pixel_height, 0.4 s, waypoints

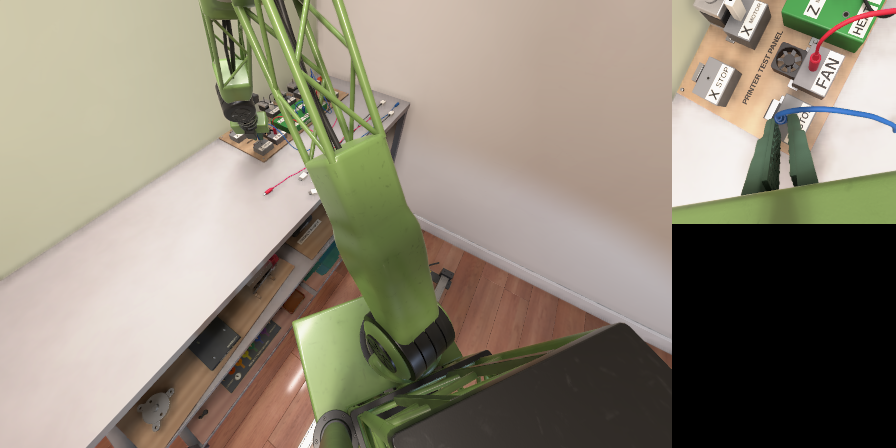R -285 570 780, -5 87 49, 100 0 9, 11. Base. Head -20 55. Camera 632, 0 82 57, 100 0 0

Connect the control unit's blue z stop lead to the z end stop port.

R258138060501499499489 B500500500 E500500
